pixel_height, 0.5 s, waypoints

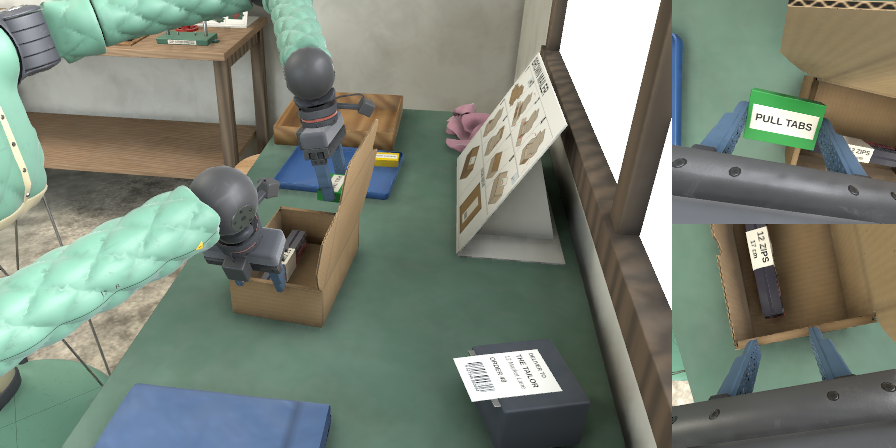R -121 571 807, 12 89 43, 97 0 -26, 54. L -6 535 1059, 20 98 -5, -27 0 -96, 74. Base. Camera 650, 0 51 86, 100 1 0

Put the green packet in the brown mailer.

R259284069498502501501 L322223095500502500497 B500500500
